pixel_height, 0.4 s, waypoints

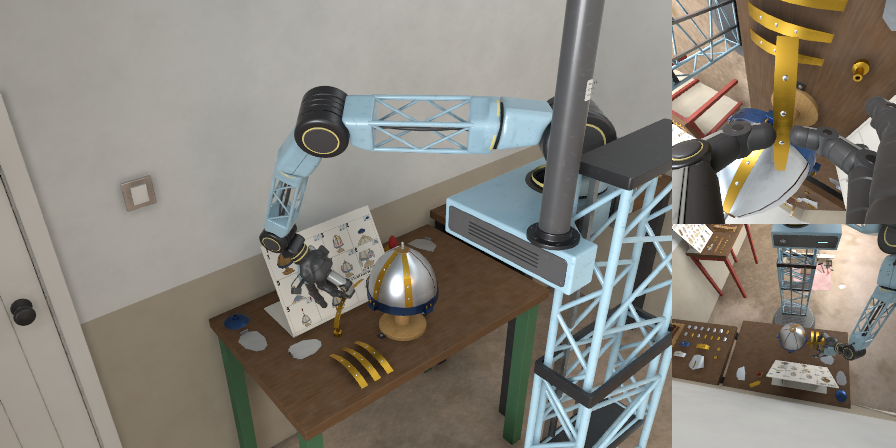R -35 1017 1391, 62 79 -1, -57 45 69, 12, tips 0 -20 158, 30 94 176, 0 15 160, -30 94 176. Base. Camera 1200, -3 49 87, 100 6 0

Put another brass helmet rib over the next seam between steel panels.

R350278213527540480488t500509495i500500500m500486492 B500500500
